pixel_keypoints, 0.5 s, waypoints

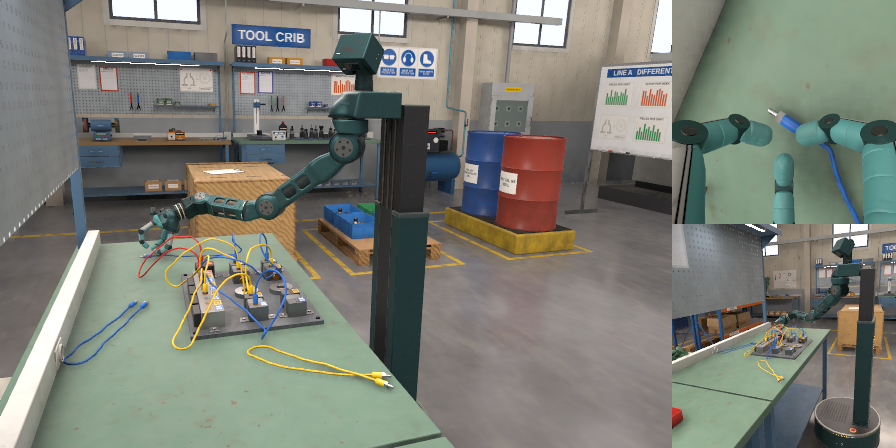R -650 94 1796, -50 87 -5, 73 45 52, 25, tips 0 -21 137, 18 11 137, -18 10 137. Base. Camera 1414, 2 -97 -24

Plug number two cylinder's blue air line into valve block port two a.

R329502502306543504316549501t500500500i500500500m499500500 B500500500
